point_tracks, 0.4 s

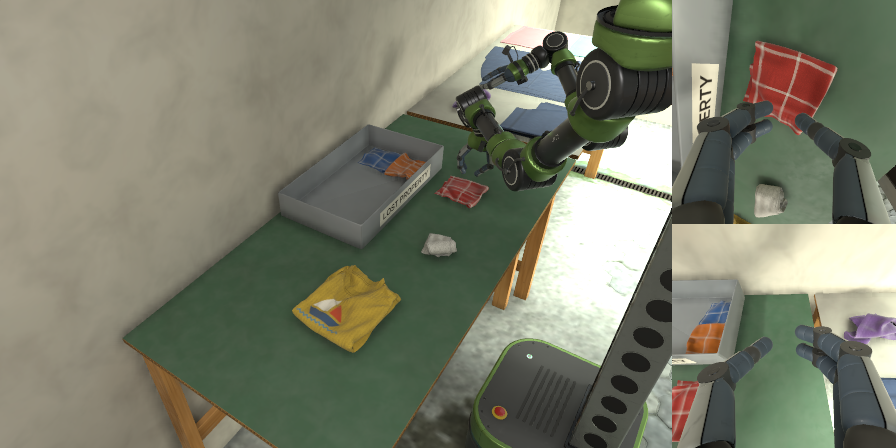R 506 -473 1752, -63 16 76, 55 -59 59, 25, tips 0 -21 146, 12 21 146, -12 21 147. L 425 -170 1635, -13 68 72, 92 35 -16, 24, tips 0 21 145, 12 -20 147, -12 -20 146. Base. Camera 1004, -4 -78 -62
0: (516.9, 68.9, 1.661)
1: (482.4, 85.6, 1.739)
2: (487.5, 79.8, 1.765)
3: (0.000, -0.021, 0.146)
4: (0.012, 0.021, 0.146)
5: (-0.012, 0.021, 0.147)
10: (483.0, 138.3, 1.549)
11: (476.9, 171.2, 1.631)
12: (463.4, 166.5, 1.638)
13: (0.000, 0.021, 0.145)
14: (0.012, -0.020, 0.147)
15: (-0.012, -0.020, 0.146)
base: (0.000, 0.000, 0.000)

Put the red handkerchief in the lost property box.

0: (516.9, 68.9, 1.661)
1: (482.4, 85.6, 1.738)
2: (487.5, 79.7, 1.765)
3: (0.000, -0.022, 0.145)
4: (0.012, 0.020, 0.146)
5: (-0.012, 0.021, 0.146)
10: (485.3, 148.0, 1.564)
11: (482.2, 181.8, 1.639)
12: (469.0, 176.8, 1.654)
14: (0.012, -0.021, 0.146)
15: (-0.012, -0.020, 0.147)
